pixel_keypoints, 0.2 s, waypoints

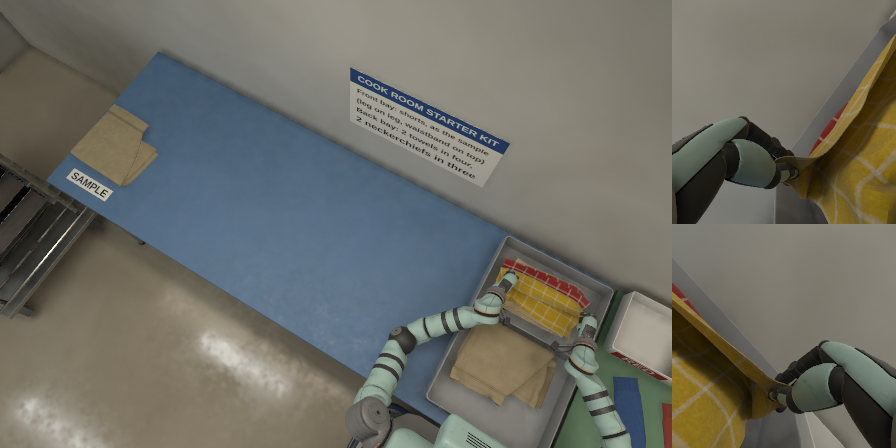R 803 302 1574, 29 -14 95, 39 -88 -25, 0, tips 15 39 103, 18 45 106, 4 32 102. L 579 177 1624, 29 -14 95, -57 77 29, 0, tips 13 -39 104, 19 -42 105, 4 -36 104. Base. Camera 1707, -2 -34 -94

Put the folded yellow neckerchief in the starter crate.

R746667502738651502741643502t503530480i497474486m501494496 L668601502664590502668584502t505468479i495525485m502510493 B500499500
